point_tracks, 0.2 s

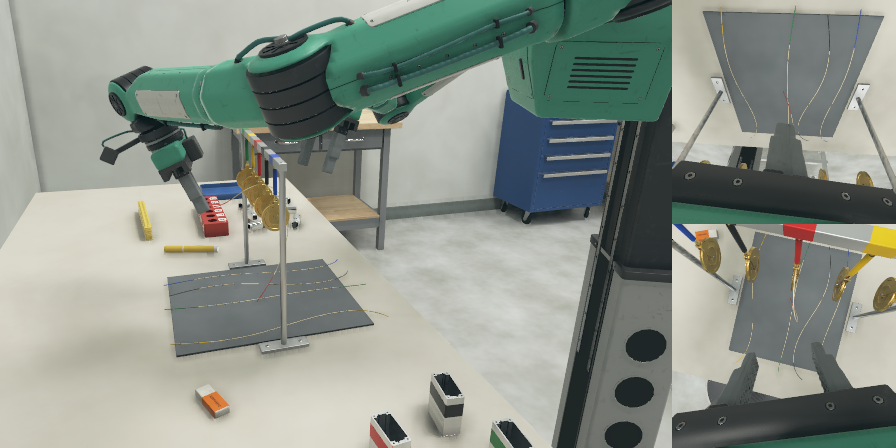R -37 -114 982, -29 95 10, -67 -28 69, 60. L -235 -33 927, 38 84 38, -18 -34 92, 0. Base. Camera 1338, 2 -94 -34
0: (333.8, 98.4, 0.969)
1: (329.4, 166.0, 0.954)
2: (301.4, 157.4, 1.009)
10: (165.9, 142.5, 0.881)
11: (200.7, 202.5, 0.936)
12: (200.1, 206.0, 0.918)
base: (0.000, 0.000, 0.000)

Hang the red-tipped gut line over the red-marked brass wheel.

0: (346.1, 99.5, 0.994)
1: (333.8, 162.8, 0.969)
2: (308.2, 154.1, 1.027)
10: (158.5, 157.3, 0.884)
11: (190.7, 217.5, 0.939)
12: (189.9, 221.3, 0.921)
